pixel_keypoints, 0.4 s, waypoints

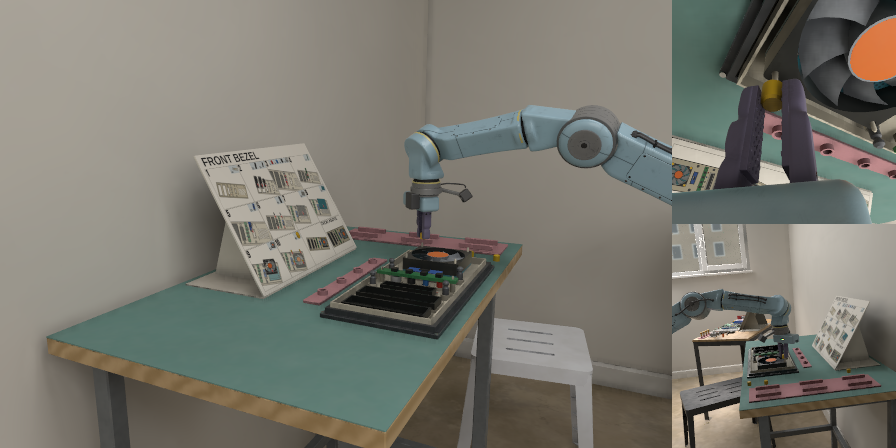R 202 20 1245, 1 98 21, 30 20 -93, 13. Base. Camera 352, 0 -98 -21

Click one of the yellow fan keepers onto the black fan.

R588439501585516496588518506 B500500500
